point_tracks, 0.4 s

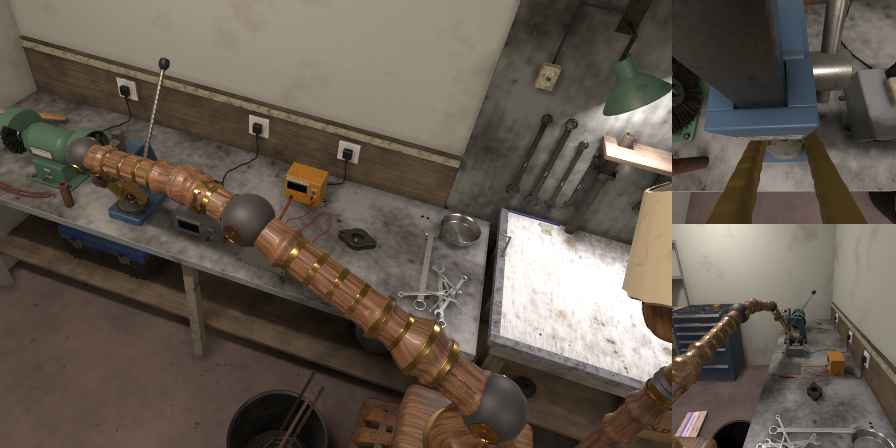R -690 -97 1647, 0 29 96, 97 23 -6, 49. Camera 1227, 12 -71 -69
0: (115.4, 180.8, 1.532)
1: (120.8, 192.0, 1.649)
2: (140.1, 196.5, 1.644)

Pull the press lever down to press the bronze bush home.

0: (106.6, 178.0, 1.479)
1: (112.9, 189.8, 1.596)
2: (132.9, 194.5, 1.591)
